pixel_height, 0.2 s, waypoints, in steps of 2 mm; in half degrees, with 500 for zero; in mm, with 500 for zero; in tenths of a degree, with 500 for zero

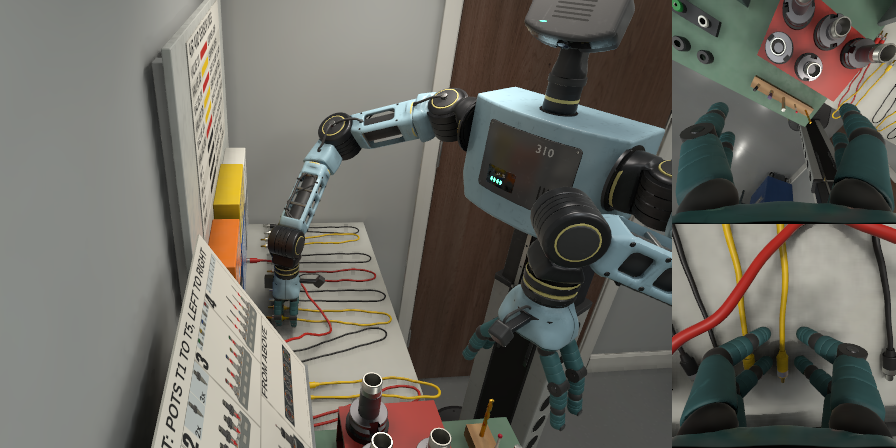R -80 832 980, 1 100 0, 0 0 -100, 26, tips 19 -21 131, 19 21 131, -19 19 131, -19 -21 131. L 259 472 458, 0 100 0, -60 0 80, 112, tips 19 66 131, 19 -66 131, -19 -66 131, -19 66 131. Base. Camera 1646, 3 49 87, 100 -5 0

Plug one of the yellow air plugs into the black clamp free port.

R286317404500500499491t500505500i500495500m500496500r500510500 L518375587500500500500 B500500500
